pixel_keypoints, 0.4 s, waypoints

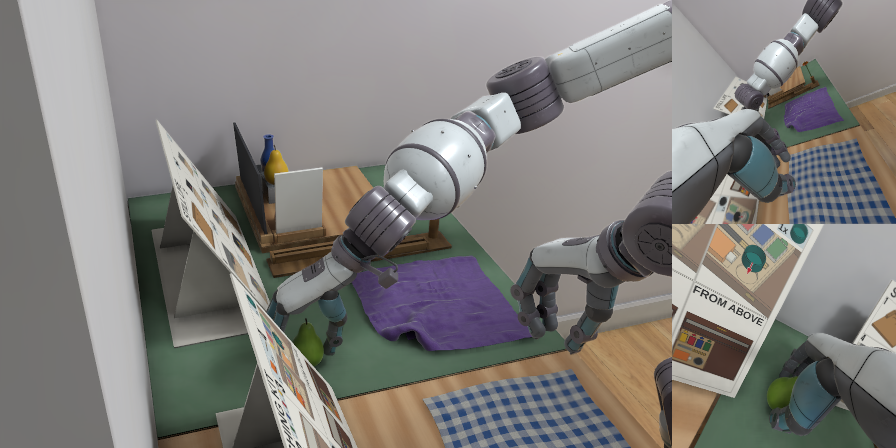R -48 201 1168, -1 86 51, -100 4 -9, 48, tips 21 22 153, 30 92 154, 5 90 154. L 283 133 897, -1 86 51, 56 43 -71, 23, tips 22 -36 154, 30 -80 155, 6 -80 154. Base. Camera 807, 1 -86 -51

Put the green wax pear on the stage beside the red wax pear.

R491550517506638515475642516t500507499i500495499m500497499 L739536500736670498707641502t500500500 B500500500
